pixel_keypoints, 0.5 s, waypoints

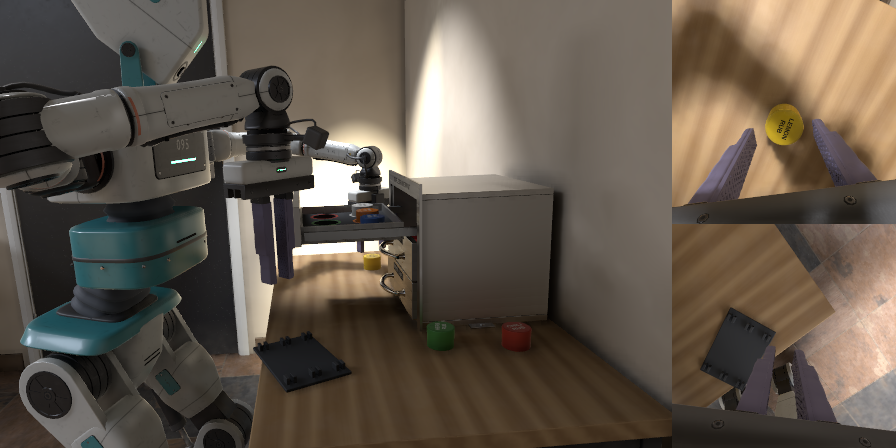R -86 71 717, 4 98 20, -67 18 -72, 22. L 104 64 1431, 4 98 19, 82 -14 55, 70. Base. Camera 417, -4 -98 -20

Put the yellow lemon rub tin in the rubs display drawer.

R435450500 L533486503546541504522550504 B500500500
